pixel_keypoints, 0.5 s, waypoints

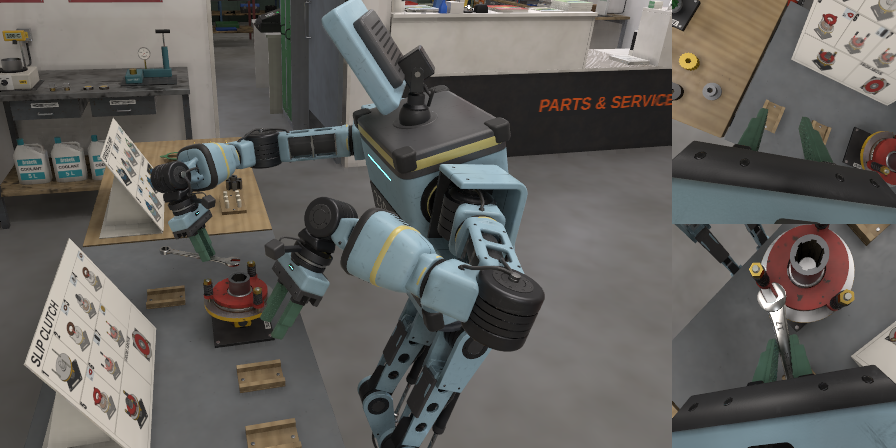R -317 74 1434, 34 88 33, -27 43 -86, 18. L -108 171 1008, -48 86 17, -44 -41 80, 45. Base. Camera 855, 2 -90 -44

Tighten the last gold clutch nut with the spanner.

R356479500378541495374546505 L470558501431631501444661500 B501500500
